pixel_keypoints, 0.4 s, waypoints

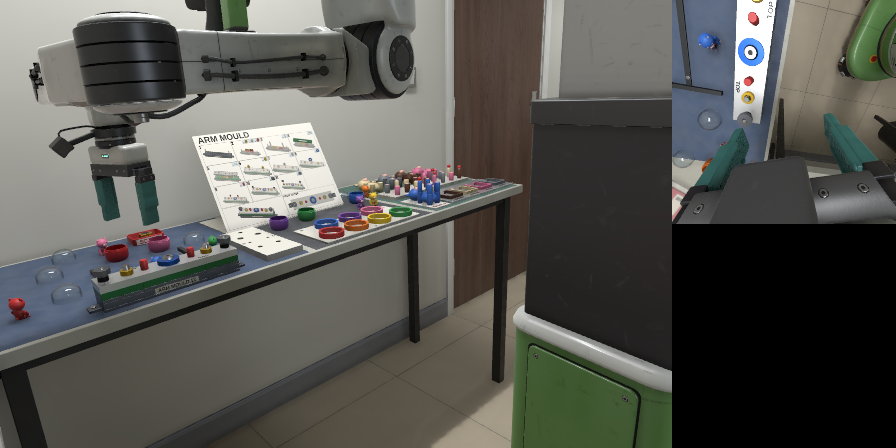R -362 -16 837, 7 96 28, 87 8 -49, 94. Base. Camera 1171, -7 -96 -27

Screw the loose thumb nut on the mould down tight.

done
